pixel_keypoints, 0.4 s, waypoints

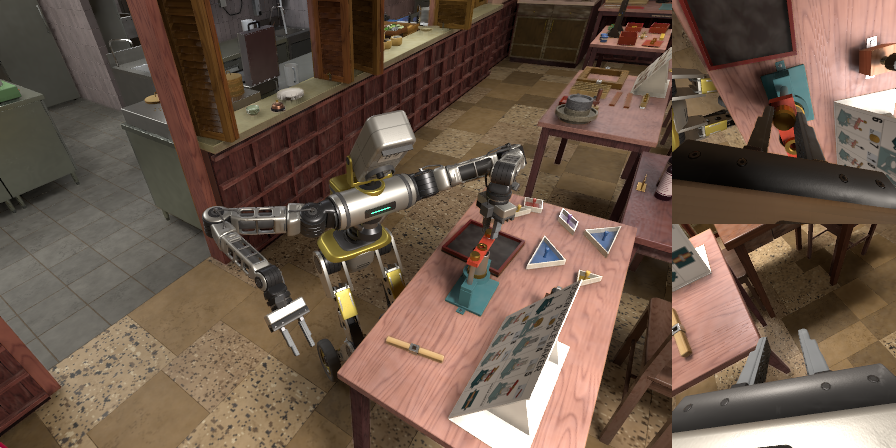R -88 331 1062, 48 87 -13, -82 38 -43, 38. L 482 24 1232, 6 80 60, 41 53 -74, 27. Base. Camera 1009, -6 -80 -60

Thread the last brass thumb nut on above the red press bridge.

R446622500 L659461498654512506650507491 B500500500
